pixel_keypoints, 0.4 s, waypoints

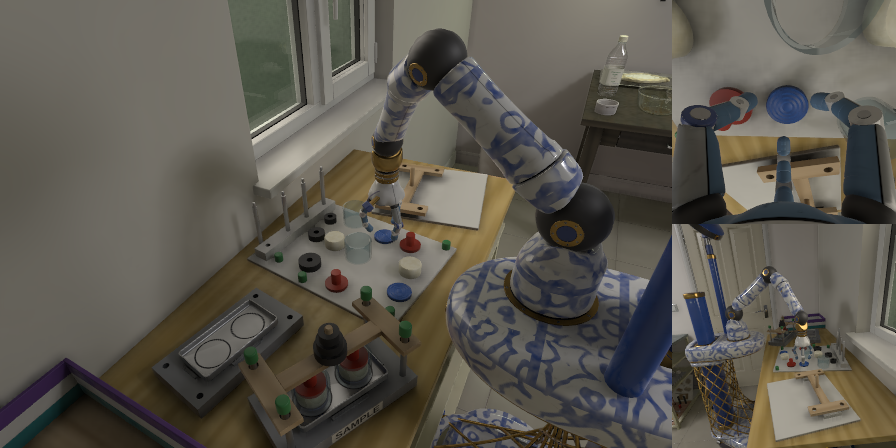R 135 9 1182, 5 82 57, -41 -50 76, 67, tips 0 -42 147, 36 21 146, -36 20 146. Base. Camera 744, -5 -82 -58

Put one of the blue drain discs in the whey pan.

R548458514556528512539501516t500500500i500500500m500500500 B500500500
